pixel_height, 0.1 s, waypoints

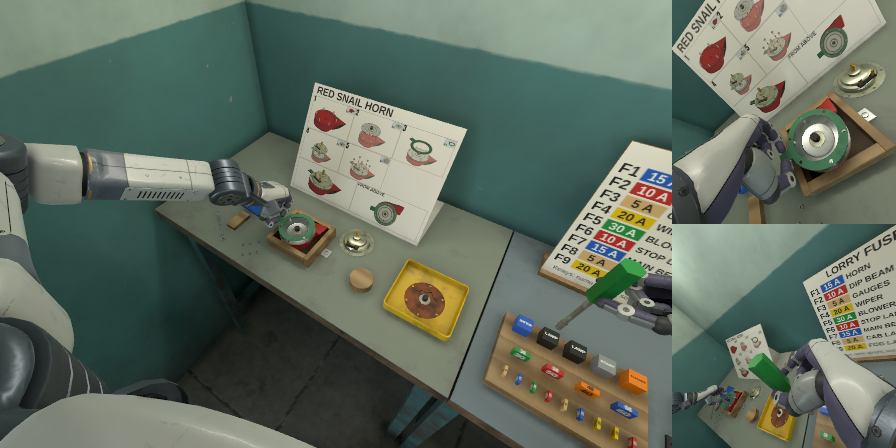R 374 384 219, -83 31 46, 48 0 88, 11, tips 15 29 124, 15 65 125, 7 45 63, -10 43 56, -22 42 51. L -145 591 549, -2 100 3, -56 2 -83, 4, tips 18 -33 107, 18 -59 108, 6 -44 66, -10 -42 59, -22 -40 54. Base. Head 24 48. Camera 646, 0 74 67, 100 0 0

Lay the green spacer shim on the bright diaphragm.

R609292262500500501489t501511497i502487496m500500500r500500500l500500500 L278219053499500500496t500498498i500504498m500501501r500500500l500500500 B500500500 E499500
